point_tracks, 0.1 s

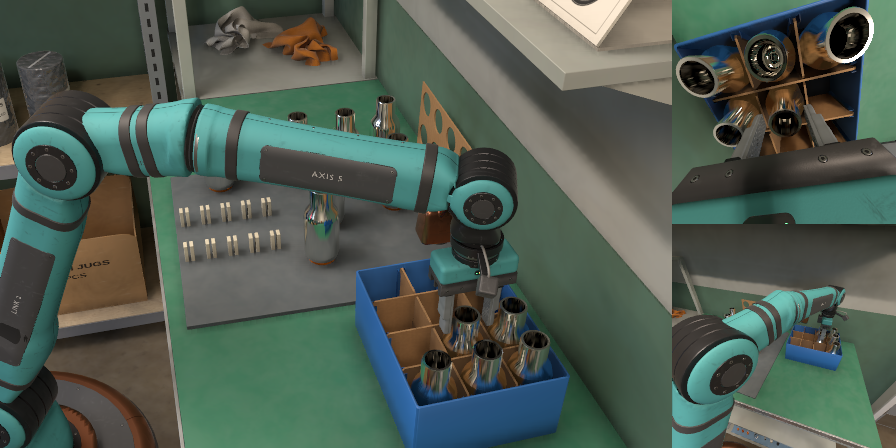R 187 136 1147, 0 81 59, -97 15 -20, 54. Base. Camera 937, 0 -81 -59
0: (474.2, 252.2, 1.076)
1: (489.9, 313.6, 1.154)
2: (441.4, 322.8, 1.139)
base: (0.000, 0.000, 0.000)

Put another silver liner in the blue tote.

0: (474.7, 227.7, 1.056)
1: (490.7, 291.9, 1.134)
2: (441.4, 301.0, 1.119)
